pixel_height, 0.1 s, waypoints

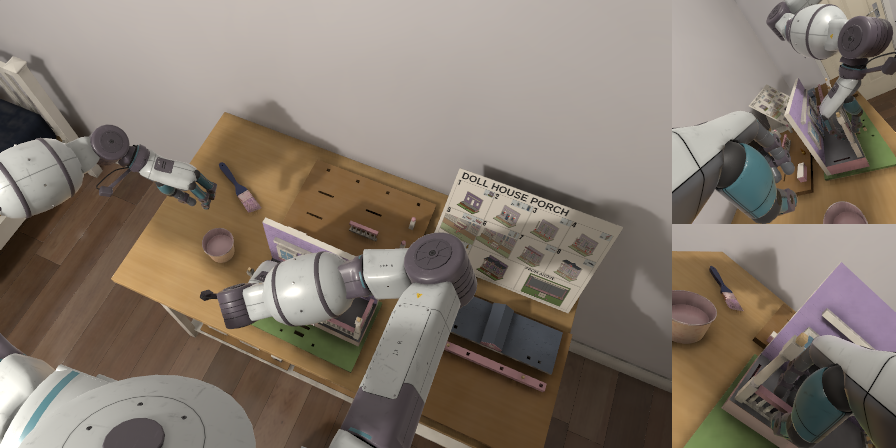R -166 1334 470, 8 100 -3, 40 -1 91, 19, tips 21 39 153, 33 78 155, 9 77 154. L -350 1178 660, 25 97 -3, -96 25 9, 19, tips 21 -38 153, 34 -78 155, 9 -78 155. Base. Camera 1441, 0 89 45, 100 0 0

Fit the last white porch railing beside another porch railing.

R271285157500500500501t500500500i500500500m500500500 L221199263498483514503t500502500i500498500m500498500 B500500499
